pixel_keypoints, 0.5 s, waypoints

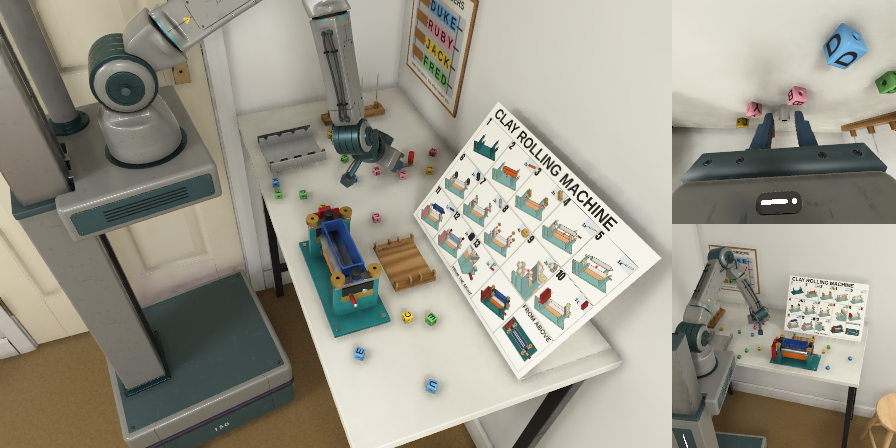R 137 -153 1224, 46 11 88, -76 -46 45, 30. Camera 796, 0 -70 -72

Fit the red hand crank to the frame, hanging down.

R535389502558409508551404497
